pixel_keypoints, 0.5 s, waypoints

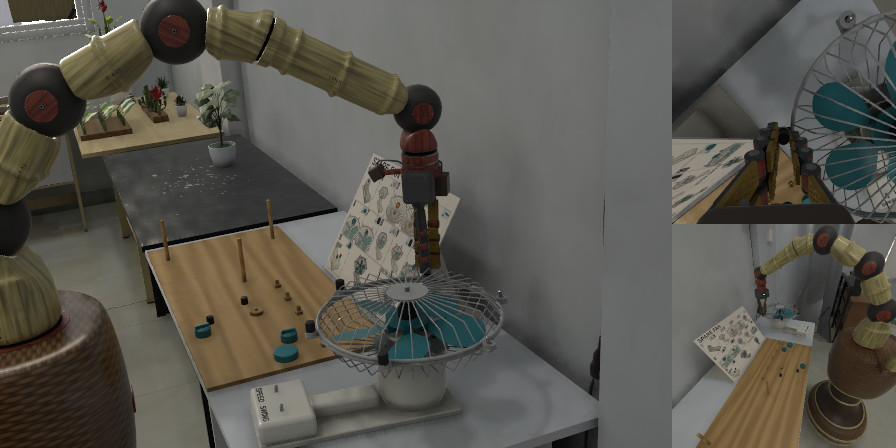R 163 66 1434, 9 93 34, -29 35 -89, 13. Base. Camera 1476, -8 -94 -33

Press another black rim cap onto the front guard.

R585458499590544503585560494 B500500500
